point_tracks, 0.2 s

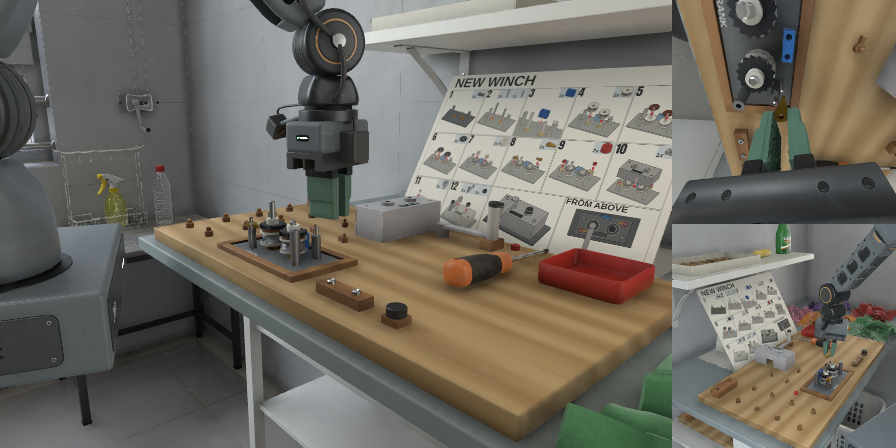R -8 -21 619, 1 97 24, 59 -20 78, 11. Camera 219, 0 -97 -24
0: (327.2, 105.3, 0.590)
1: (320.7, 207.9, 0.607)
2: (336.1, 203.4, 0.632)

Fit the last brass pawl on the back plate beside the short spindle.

0: (324.0, 110.7, 0.589)
1: (319.9, 212.5, 0.610)
2: (329.2, 209.4, 0.627)
